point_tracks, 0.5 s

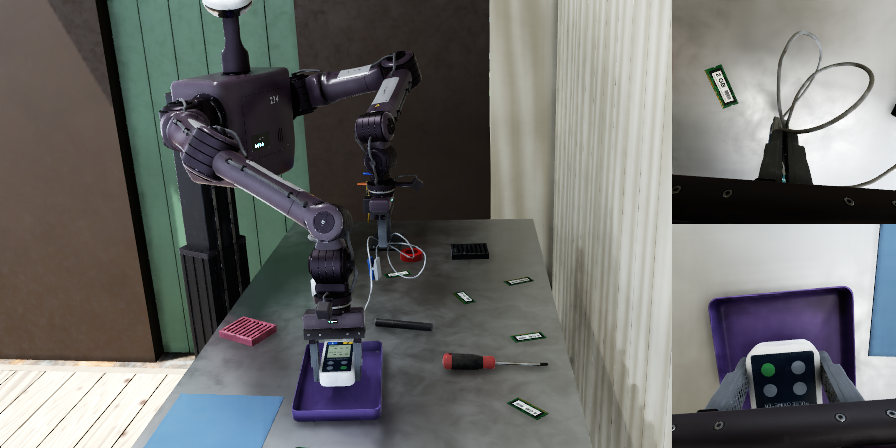R 3 279 1348, 6 99 13, -99 5 9, 65. L 117 43 1790, 5 95 31, -17 32 -93, 3. Base. Camera 1585, -7 -95 -31
0: (332.6, 310.0, 1.333)
1: (359.2, 372.1, 1.344)
2: (314.0, 373.4, 1.352)
10: (380.6, 193.6, 1.753)
11: (381.7, 241.8, 1.780)
12: (382.7, 238.7, 1.801)
base: (0.000, 0.000, 0.000)

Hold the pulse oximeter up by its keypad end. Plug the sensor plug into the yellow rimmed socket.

0: (332.7, 309.3, 1.333)
1: (356.6, 371.4, 1.345)
2: (316.7, 372.6, 1.352)
10: (380.8, 193.3, 1.754)
11: (382.0, 241.3, 1.782)
12: (382.8, 238.5, 1.801)
